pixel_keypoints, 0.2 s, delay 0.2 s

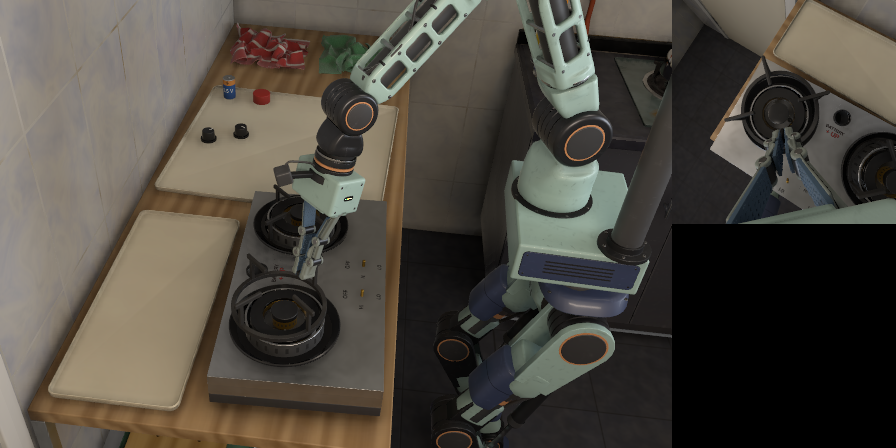R -50 67 1177, -25 85 47, -65 -50 57, 5. Base. Camera 1785, 5 -78 -62

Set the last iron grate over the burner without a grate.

R492473507478572507471561505 B500500500
